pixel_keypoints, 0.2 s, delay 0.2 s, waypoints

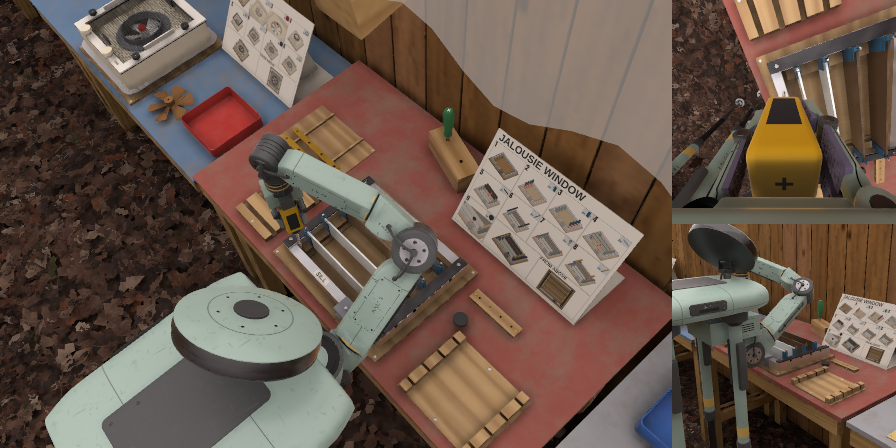R -109 -17 1545, 13 53 84, 93 -37 9, 41. Base. Camera 1520, -12 -52 -85

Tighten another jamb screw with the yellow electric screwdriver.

R432430523433477522452466521 B500500500
